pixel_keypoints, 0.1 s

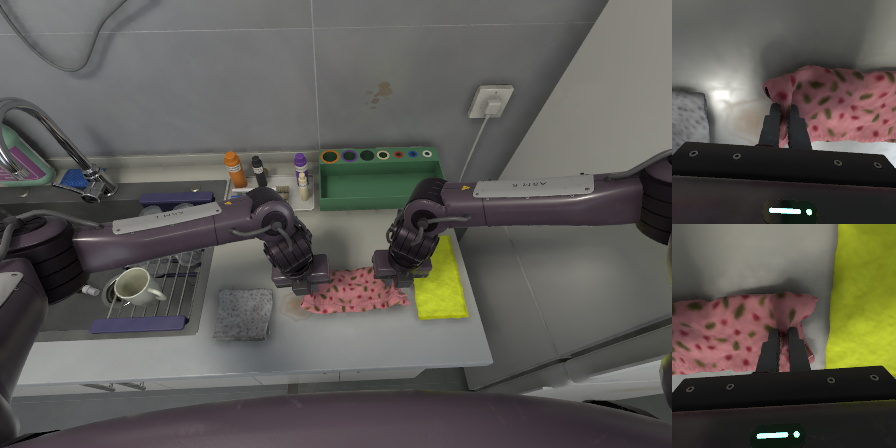R 129 130 738, -4 51 86, 100 -2 6, 9. L -58 143 730, 12 50 86, 99 -11 -7, 8. Base. Camera 722, 0 -56 -83

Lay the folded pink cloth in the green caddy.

R569546486551576490561576490 L462557484478584490469585489 B500500500
